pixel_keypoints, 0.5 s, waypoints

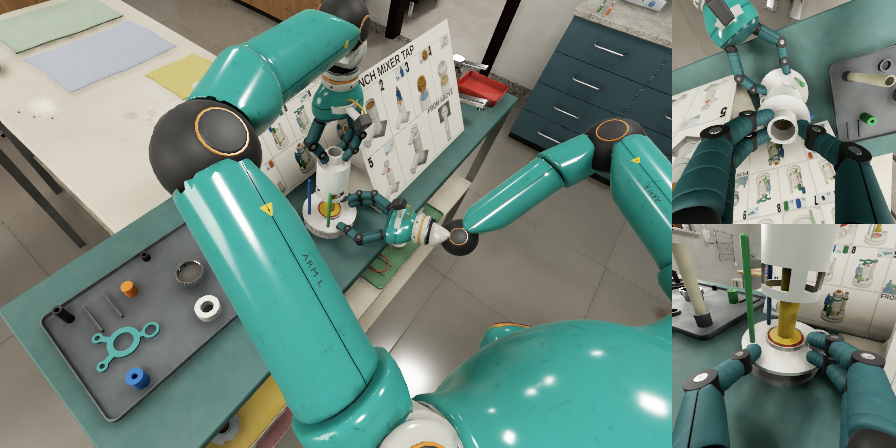R 29 -22 791, -91 -21 36, 36 -82 45, 50, tips 0 -34 146, 12 33 147, -12 33 147. L -3 -133 675, -6 60 79, -87 36 -34, 22, tips 0 20 145, 12 -18 147, -12 -18 146. Base. Camera 666, 6 -59 -80

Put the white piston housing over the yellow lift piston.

R565503506506508506517466509t500499500i500500500m500499500 L500332543490413541502407533t500480492i500517494m500515494 B500500500
